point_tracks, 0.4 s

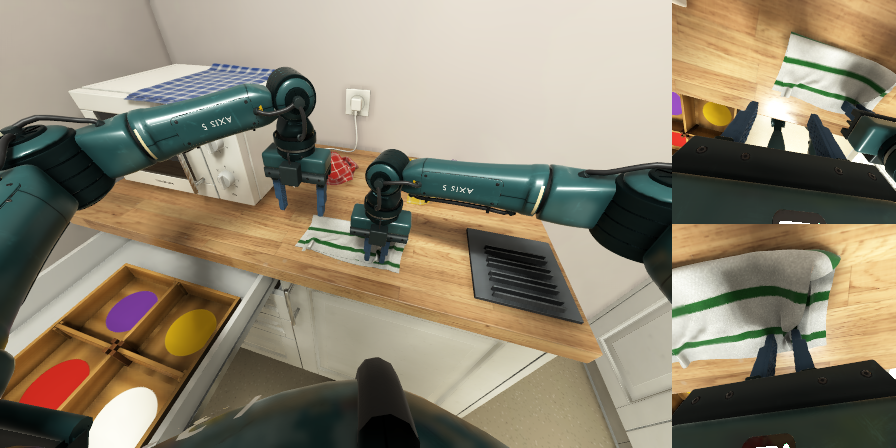R 86 70 551, 0 74 67, 97 16 -17, 22. L -69 -37 506, -1 73 68, 97 17 -16, 70. Base. Head 8 42. Camera 585, 0 -74 -67
0: (380.7, 212.7, 0.471)
1: (364.6, 252.8, 0.554)
2: (383.4, 256.2, 0.547)
10: (295.5, 149.9, 0.424)
11: (322.3, 208.5, 0.498)
12: (280.3, 201.5, 0.513)
base: (0.000, 0.000, 0.000)
head: (0.141, 0.735)

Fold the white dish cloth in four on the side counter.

0: (384.2, 214.0, 0.472)
1: (364.5, 253.6, 0.557)
2: (389.6, 258.1, 0.547)
10: (295.6, 149.9, 0.425)
11: (322.4, 208.5, 0.499)
12: (280.4, 201.5, 0.513)
head: (0.144, 0.733)
